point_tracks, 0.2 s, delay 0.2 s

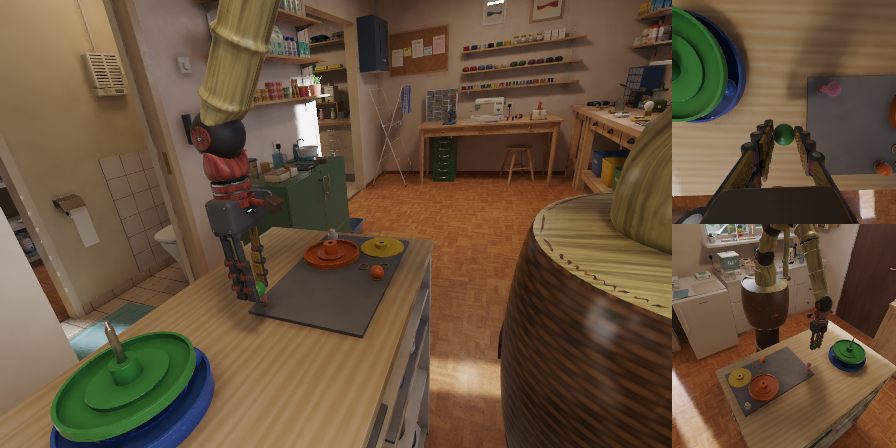R -155 114 621, 10 92 38, 38 -39 84, 33. Base. Camera 458, -10 -92 -37
0: (239.6, 225.0, 0.575)
1: (244.8, 290.8, 0.599)
2: (261.2, 275.7, 0.643)
base: (0.000, 0.000, 0.000)

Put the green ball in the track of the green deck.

0: (186.4, 244.5, 0.509)
1: (196.0, 316.3, 0.535)
2: (214.7, 300.5, 0.573)
